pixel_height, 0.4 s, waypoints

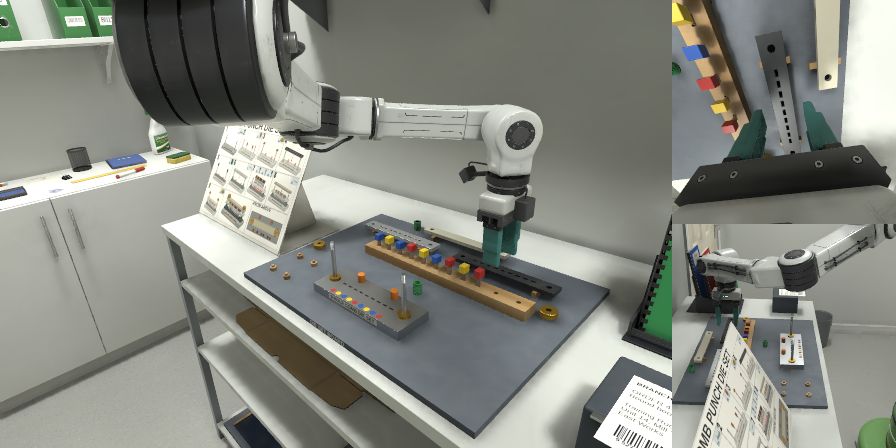R 275 377 685, 0 100 0, 75 0 66, 50. Base. Camera 443, -3 40 92, 100 7 0

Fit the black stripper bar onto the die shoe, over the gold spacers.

R502268036500500500460 B500500500
